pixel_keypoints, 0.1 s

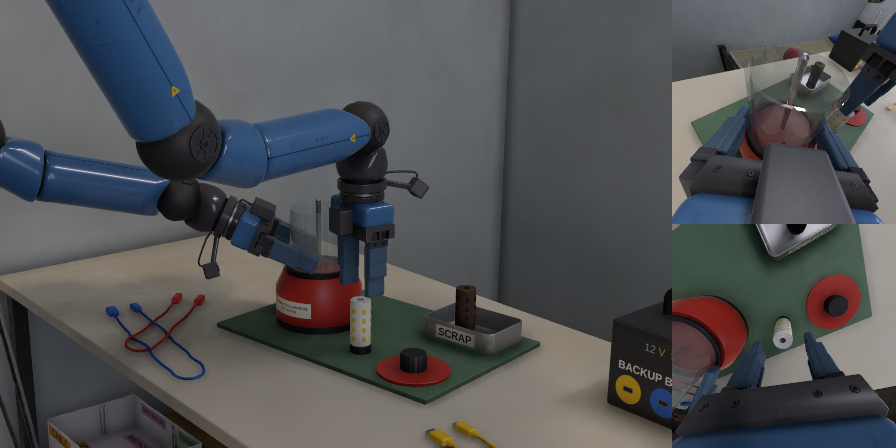R 37 83 1440, 0 96 26, 53 22 -82, 56. L -40 46 1568, 91 40 9, -1 26 -97, 94. Base. Camera 570, 0 -97 -26

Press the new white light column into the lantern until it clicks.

R525483504511593502538613506 L404503501471567501474535501 B500500500
